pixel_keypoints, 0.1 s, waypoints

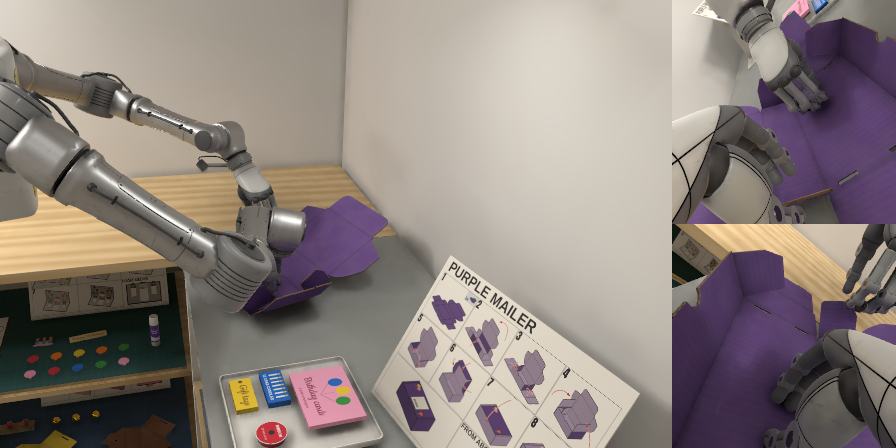R -157 150 1549, -3 91 42, -30 -41 86, 26, tips 15 28 134, 24 70 135, 6 71 135, -11 74 131. L -197 -5 1685, 13 84 53, -62 -35 70, 30, tips 15 -28 134, 25 -73 136, 6 -73 135, -12 -74 132. Base. Camera 817, 3 -90 -43

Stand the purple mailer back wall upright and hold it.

R432530502435606500431589504t500501501i501502500m500501500 L414456510417510511429522508t500499500i499500500m500500500r500500500 B500501500
